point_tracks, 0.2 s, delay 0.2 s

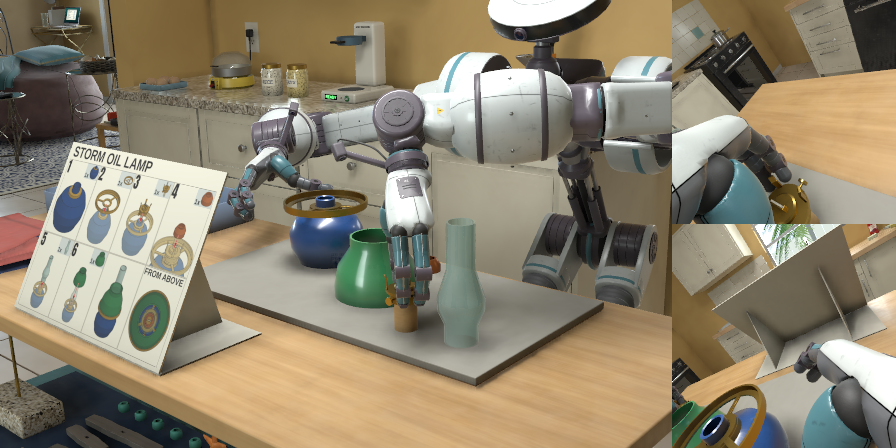R -85 -44 1776, 59 60 -54, -77 21 -61, 119, tips 22 -38 137, 30 152 138, 6 153 139. L 103 90 1373, 4 96 27, -14 -27 95, 63, tips 21 -17 153, 34 -100 154, 9 -100 154. Camera 1418, -4 -96 -28
0: (256.6, 165.0, 1.841)
1: (318.6, 193.6, 1.818)
2: (261.1, 207.5, 1.734)
3: (0.022, -0.038, 0.137)
4: (0.030, 0.152, 0.138)
5: (0.006, 0.153, 0.139)
10: (402.9, 205.5, 1.340)
11: (398.5, 274.7, 1.412)
12: (410.2, 293.0, 1.333)
13: (0.021, -0.017, 0.153)
14: (0.034, -0.100, 0.154)
15: (0.009, -0.100, 0.154)

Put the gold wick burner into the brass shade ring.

0: (256.5, 165.0, 1.841)
1: (318.6, 193.6, 1.818)
2: (261.1, 207.5, 1.734)
3: (0.022, -0.038, 0.138)
4: (0.030, 0.153, 0.137)
10: (402.9, 205.4, 1.339)
11: (399.6, 276.3, 1.404)
12: (409.0, 290.9, 1.341)
13: (0.021, -0.026, 0.153)
14: (0.034, -0.089, 0.154)
15: (0.009, -0.090, 0.154)
